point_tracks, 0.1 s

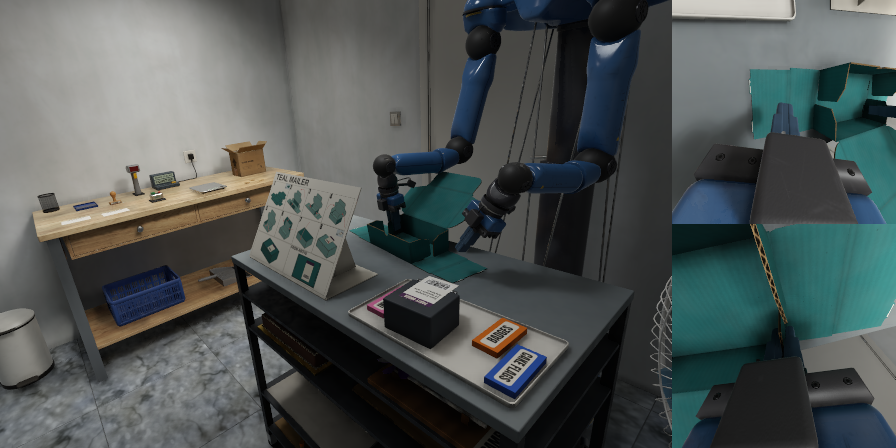R 209 7 1337, 22 89 39, -50 -24 83, 6. L 338 61 1012, -38 76 53, -34 -65 68, 0. Base. Camera 500, -9 -94 -33
0: (388.6, 193.6, 1.290)
1: (396.7, 225.9, 1.326)
2: (391.9, 224.0, 1.348)
10: (488.0, 211.0, 0.948)
11: (459.4, 243.2, 1.019)
12: (463.6, 248.4, 1.005)
base: (0.000, 0.000, 0.000)

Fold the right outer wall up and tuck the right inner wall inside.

0: (387.3, 193.3, 1.297)
1: (395.8, 225.4, 1.330)
2: (392.3, 224.3, 1.347)
10: (506.3, 224.6, 0.919)
11: (471.4, 252.7, 0.994)
12: (475.3, 258.7, 0.981)
